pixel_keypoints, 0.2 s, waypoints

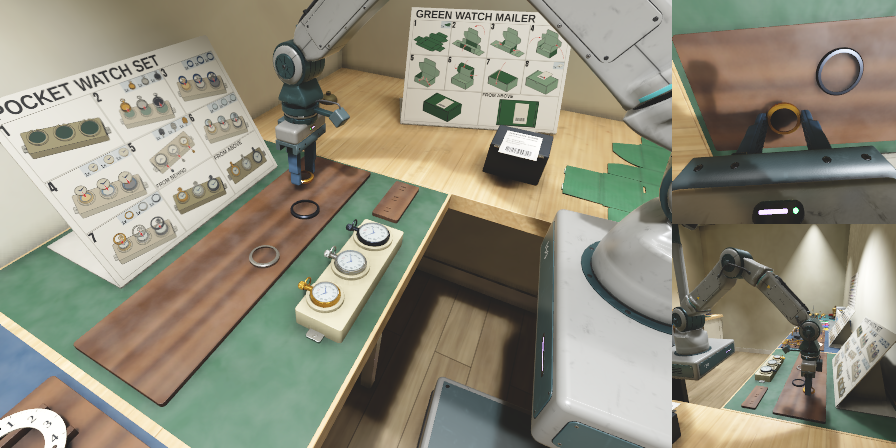R -68 -107 799, -2 77 64, -47 56 -69, 44. Base. Camera 468, 2 -77 -64

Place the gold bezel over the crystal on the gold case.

R464320446474398449459417452 B500500500
